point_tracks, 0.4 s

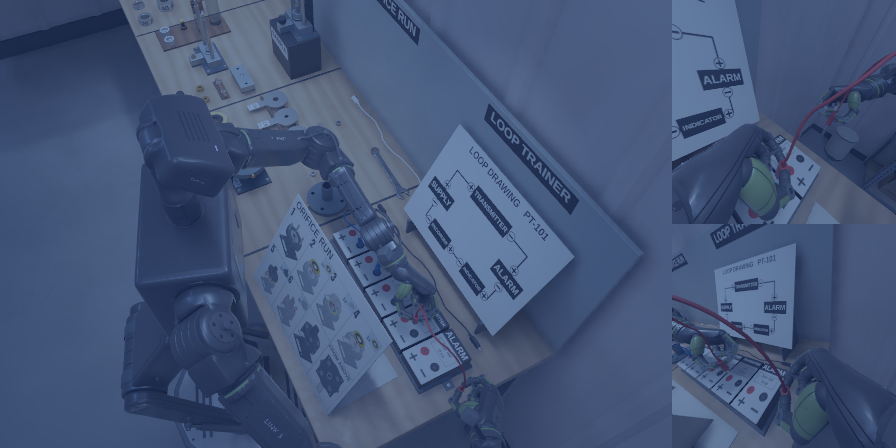R 260 346 1167, -46 -10 88, 78 -52 35, 2, tips 14 34 106, 18 58 108, 6 45 62, -10 43 56, -22 42 51. L 184 226 1268, -7 99 13, -100 -8 6, 2, tips 17 -34 106, 18 -58 108, 7 -45 62, -11 -44 55, -22 -42 51. Base. Camera 1294, -1 -57 -82
0: (498.2, 408.9, 1.062)
1: (453.7, 389.6, 1.164)
2: (461.0, 383.0, 1.171)
3: (0.014, 0.034, 0.106)
4: (0.018, 0.058, 0.108)
5: (0.006, 0.045, 0.062)
6: (-0.010, 0.043, 0.056)
7: (-0.022, 0.042, 0.051)
10: (419.4, 270.2, 1.252)
11: (410.0, 320.7, 1.268)
12: (419.7, 321.6, 1.267)
13: (0.017, -0.034, 0.106)
14: (0.018, -0.058, 0.108)
15: (0.007, -0.045, 0.062)
16: (-0.011, -0.044, 0.055)
17: (-0.022, -0.042, 0.051)
base: (0.000, 0.000, 0.000)

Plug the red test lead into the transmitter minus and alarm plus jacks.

0: (497.9, 408.8, 1.062)
1: (453.8, 389.3, 1.165)
2: (460.4, 383.4, 1.172)
3: (0.016, 0.045, 0.102)
4: (0.021, 0.045, 0.099)
6: (-0.010, 0.044, 0.055)
7: (-0.021, 0.042, 0.051)
10: (418.9, 276.4, 1.272)
11: (410.3, 326.1, 1.288)
12: (418.9, 326.8, 1.287)
13: (0.018, -0.047, 0.100)
14: (0.020, -0.047, 0.102)
15: (0.007, -0.045, 0.063)
16: (-0.010, -0.044, 0.055)
17: (-0.021, -0.041, 0.052)
